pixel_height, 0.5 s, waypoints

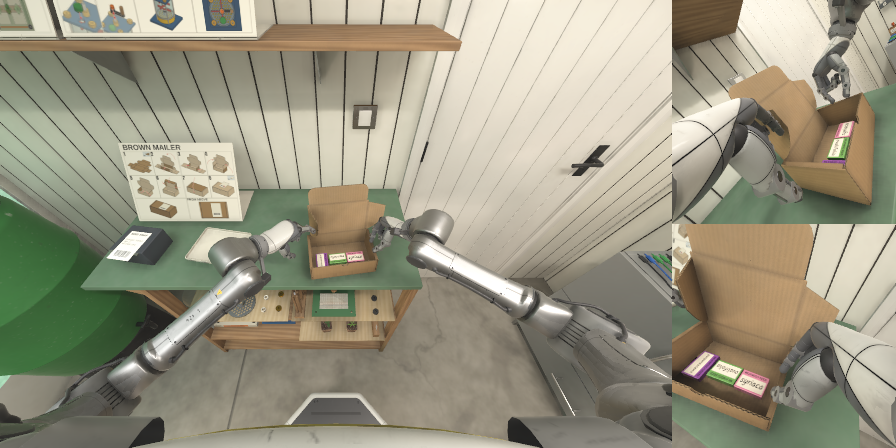R 125 608 460, -42 90 -8, -14 2 99, 12, tips 15 30 134, 17 70 135, 7 47 80, -11 43 71. L -102 576 437, 34 87 37, -58 50 -64, 56, tips 10 -1 134, 17 -99 136, 7 -47 80, -11 -43 71. Base. Head 0 48. Camera 696, 0 74 67, 100 0 0

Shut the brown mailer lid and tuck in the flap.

R372246077498500499503t500500500i498506502m500500499r500500499 L312232120501481500501t500501500i499495499m500500500r500500500 B500500500 E500499
